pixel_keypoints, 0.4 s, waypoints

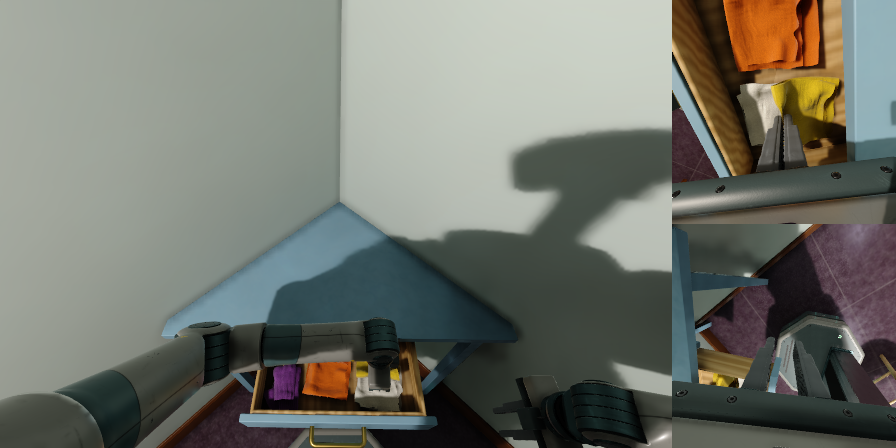R 361 424 616, -9 59 80, 2 80 -59, 29. L 113 403 771, 10 66 75, 7 -75 66, 3. Base. Head 0 49. Camera 1597, 0 -66 -75

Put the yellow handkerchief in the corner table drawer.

R703788500 L541719496541734490541743497 B500500500
